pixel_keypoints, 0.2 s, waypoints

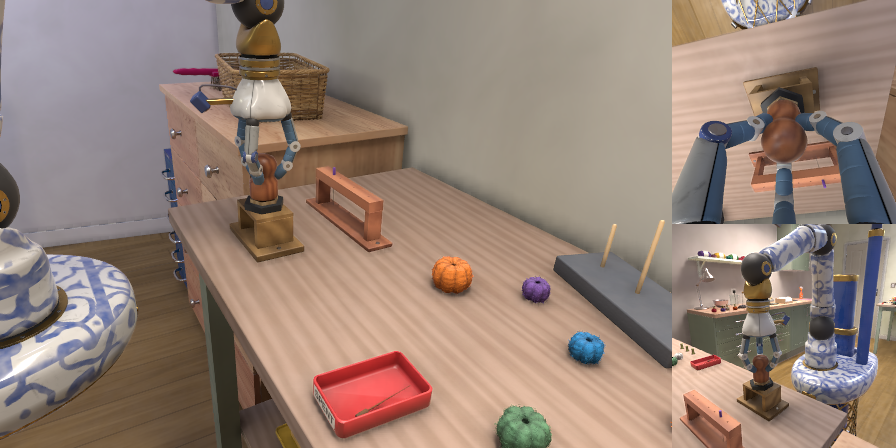R -118 -85 789, -3 90 43, 20 -42 89, 28, tips 0 -22 146, 19 12 146, -19 11 146. Base. Camera 391, 3 -90 -43

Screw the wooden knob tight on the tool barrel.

R424309499419425511434418487t500528484i467480475m534479474 B500500500
